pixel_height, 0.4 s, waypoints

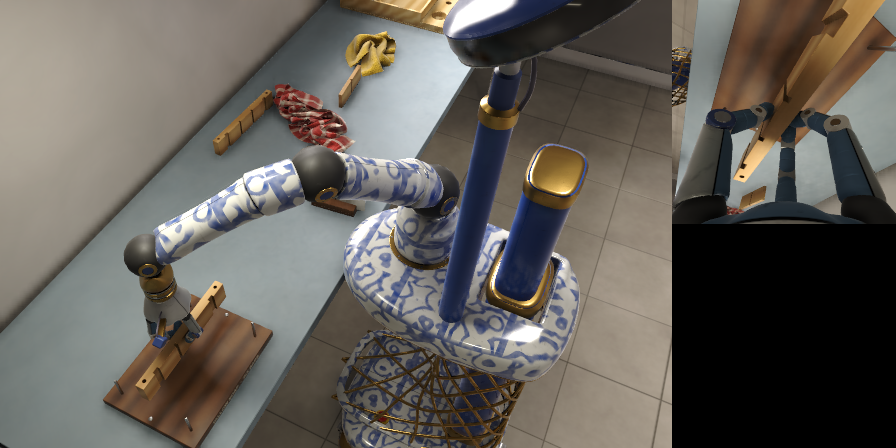R -322 1104 664, 4 100 -1, -89 4 45, 12, tips 0 -20 145, 6 9 141, -5 9 141. Base. Camera 1232, 0 76 65, 100 1 0

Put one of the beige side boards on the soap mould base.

R143321120499501502496t500527485i481483483m519483483 B500500500
